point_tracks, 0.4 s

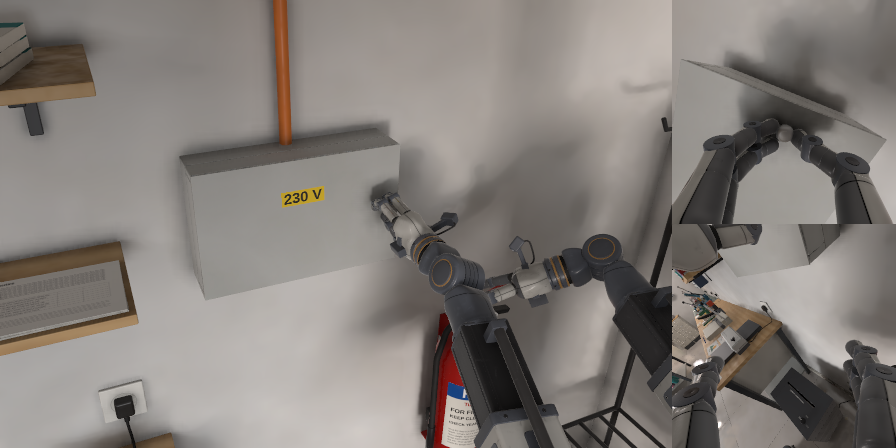R 246 141 1134, -89 34 30, 30 -6 95, 126, tips 0 -75 146, 12 74 147, -12 74 147. L 90 -23 1140, -39 -43 81, 30 78 55, 11, tips 0 15 145, 12 -13 147, -12 -13 147. Camera 1833, 0 -88 -47
0: (531.9, 279.1, 1.098)
1: (463.9, 306.6, 1.064)
2: (471.2, 292.7, 1.204)
3: (0.000, -0.075, 0.146)
4: (0.012, 0.074, 0.147)
5: (-0.012, 0.074, 0.147)
10: (415.6, 239.7, 1.042)
11: (385.6, 217.1, 1.149)
12: (381.4, 203.8, 1.131)
13: (0.000, 0.015, 0.145)
14: (0.012, -0.013, 0.147)
15: (-0.012, -0.013, 0.147)

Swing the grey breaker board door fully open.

0: (531.7, 279.1, 1.099)
1: (463.7, 306.5, 1.065)
2: (471.1, 292.7, 1.204)
10: (414.9, 241.7, 1.037)
11: (386.1, 216.2, 1.141)
12: (383.3, 207.6, 1.131)
13: (0.000, -0.005, 0.137)
14: (0.012, 0.001, 0.140)
15: (-0.012, -0.001, 0.140)
